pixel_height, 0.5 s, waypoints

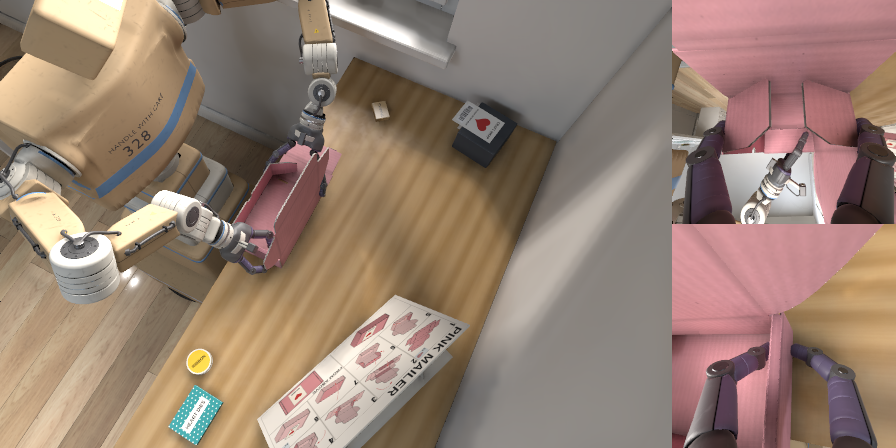R -149 1125 339, 60 79 -10, -42 21 -88, 14, tips 0 -16 144, 0 14 144. L -104 1112 543, -34 66 -67, 89 0 -45, 126, tips 0 86 139, 0 -72 147. Base. Camera 1152, 1 93 36, 100 -1 0

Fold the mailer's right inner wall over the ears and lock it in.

R270257028504500498486t500511497i500483494 L291179039500500500499t500487506i500521505 B500500500
